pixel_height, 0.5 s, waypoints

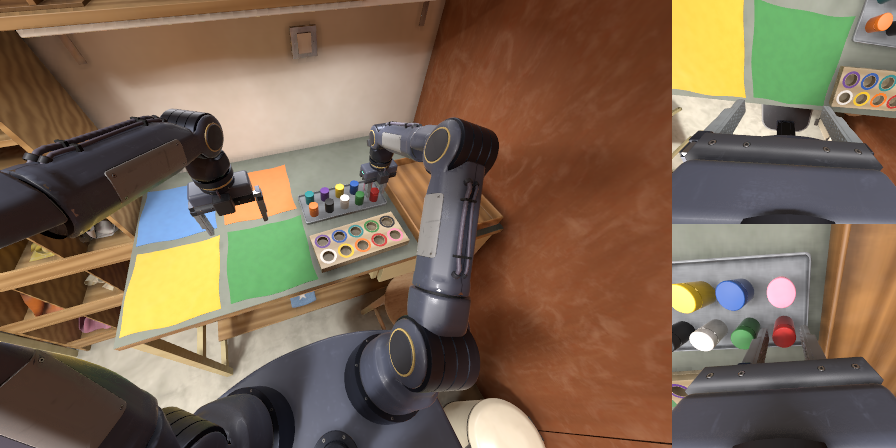R 137 630 619, 0 100 0, 94 0 34, 45. L -223 446 342, 0 100 0, 94 0 34, 110. Base. Camera 674, 0 80 60, 100 0 0

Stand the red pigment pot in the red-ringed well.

R374191042500500500496 L237221228500500500500
